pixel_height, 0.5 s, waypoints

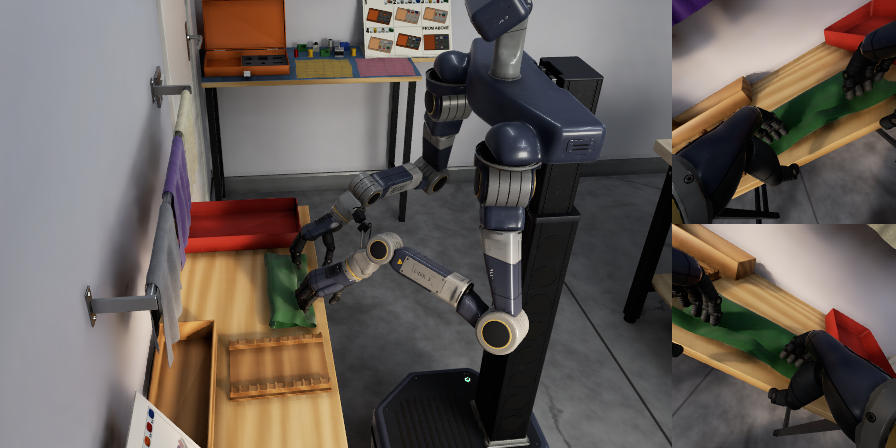R -46 1028 1404, -11 97 -22, -98 -14 -11, 50, tips 15 14 125, 21 79 125, 4 79 125, -13 80 122, -28 82 109. L -26 1028 1259, -16 97 19, 98 14 11, 50, tips 15 -14 124, 21 -79 126, 4 -80 125, -13 -80 122, -28 -82 109. Base. Camera 1057, 1 54 84, 100 -1 0

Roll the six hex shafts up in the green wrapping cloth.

R313268014500500500499t500500500i500500500m500500500r501499500l500500500 L320304014500500500501t500500500i500500500m500500500r501500500l500500500
